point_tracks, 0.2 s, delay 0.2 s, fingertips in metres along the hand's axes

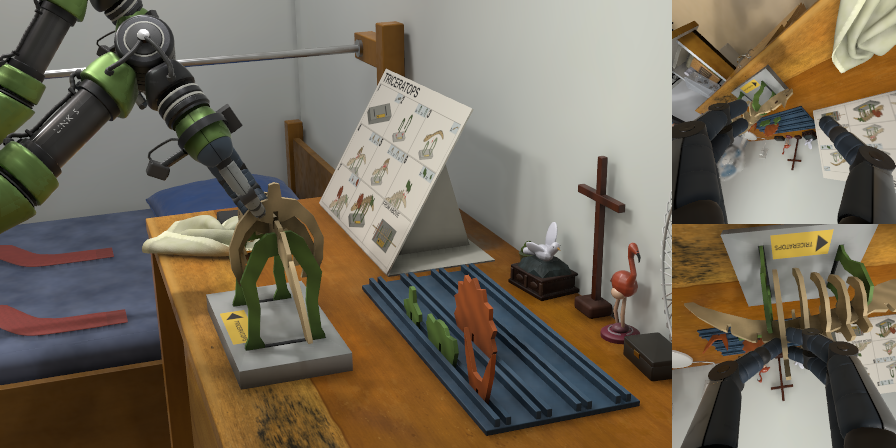R -105 -24 1257, 49 73 48, -32 -37 88, 0, tips 0 -9 143, 12 9 145, -12 9 145. L -275 -205 1562, 38 92 -9, 47 -10 88, 79, tips 0 49 146, 12 -48 147, -12 -48 147. Base. Camera 593, -4 -95 -32
0: (202.3, 132.9, 1.199)
1: (255.8, 207.3, 1.248)
2: (252.0, 201.9, 1.266)
3 thumb: (0.000, -0.009, 0.143)
4 index: (0.012, 0.009, 0.145)
5 middle: (-0.012, 0.009, 0.145)
10: (136.9, 28.1, 1.573)
11: (182.7, 95.8, 1.605)
12: (144.2, 95.1, 1.518)
13 thumb: (0.000, 0.049, 0.146)
14 index: (0.012, -0.048, 0.147)
15 middle: (-0.012, -0.048, 0.147)
base: (0.000, 0.000, 0.000)

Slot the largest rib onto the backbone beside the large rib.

0: (205.3, 143.3, 1.204)
1: (256.3, 218.4, 1.253)
2: (252.6, 212.8, 1.270)
3 thumb: (0.000, 0.008, 0.136)
4 index: (0.012, -0.008, 0.136)
5 middle: (-0.012, -0.007, 0.138)
10: (136.6, 28.0, 1.573)
11: (182.5, 95.7, 1.605)
12: (143.9, 95.1, 1.518)
